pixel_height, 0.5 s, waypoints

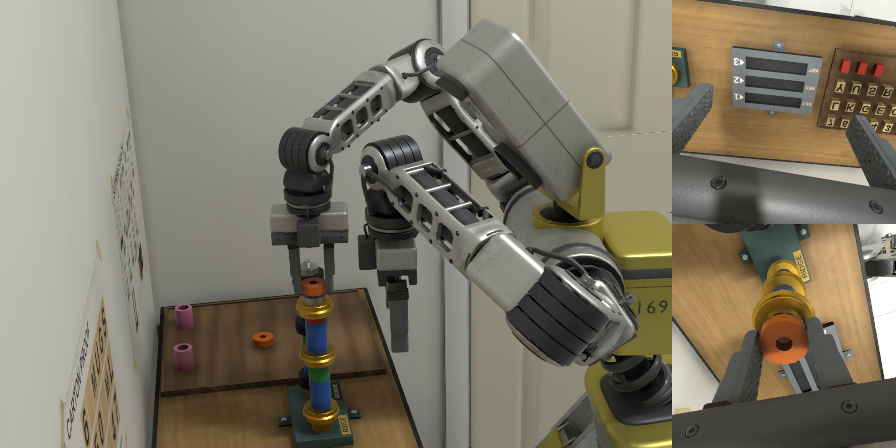R -65 678 1458, 0 100 0, 100 0 -2, 36. L 48 623 1221, 0 100 0, 1 0 -100, 110. Base. Camera 945, -2 37 93, 100 5 0

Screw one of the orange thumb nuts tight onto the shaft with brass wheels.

R313283267500520500489 L396319322 B500500500
